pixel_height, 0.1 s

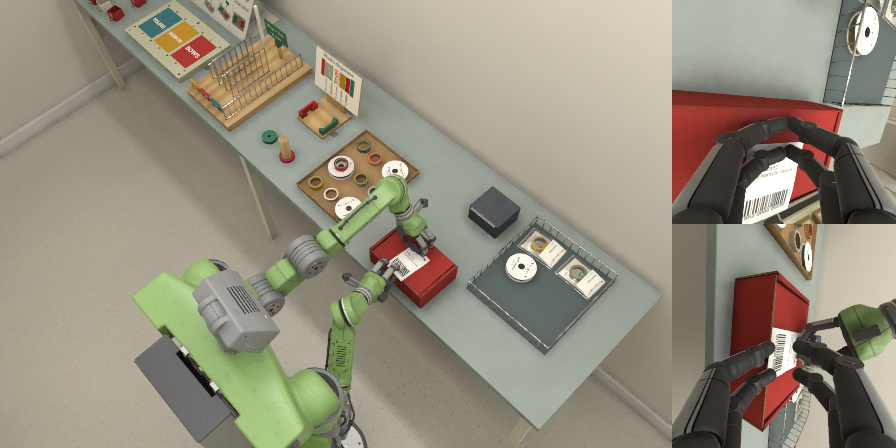R 14 1671 844, 49 48 72, 28 -88 40, 19, tips 18 -17 147, 18 18 147, -18 17 147, -18 -17 147. L 123 1693 930, 37 88 -29, 65 -47 -59, 0, tips 18 10 145, 18 -3 143, -18 -5 141, -18 8 147. Base. Camera 1789, -8 85 52, 100 9 0

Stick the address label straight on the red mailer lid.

R389270117500500500501t500500500i500500500m500500500r500501499 L423249087499500501501t500497499i500497502m500495503r500496498 B500500500
